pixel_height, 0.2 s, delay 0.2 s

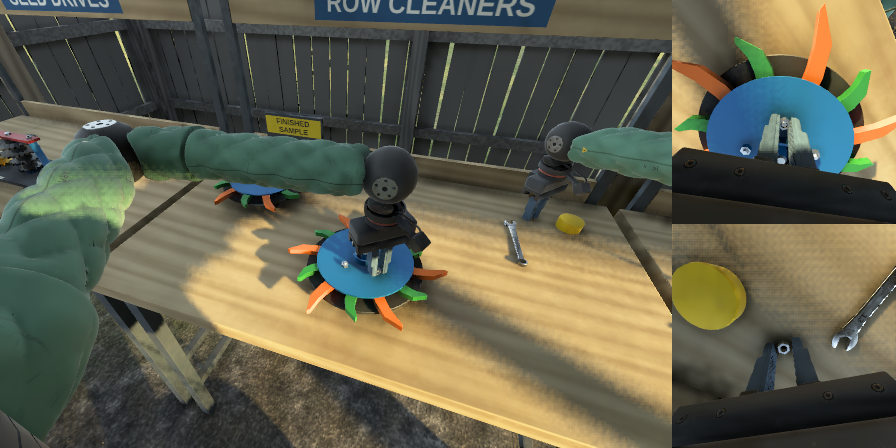R 529 503 659, 0 100 0, -89 0 -45, 21. L 81 447 414, 0 100 0, -95 0 -32, 12. Base. Camera 516, 0 63 78, 100 0 0

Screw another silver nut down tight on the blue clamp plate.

R531213013 L376267069500602500488 B500500500
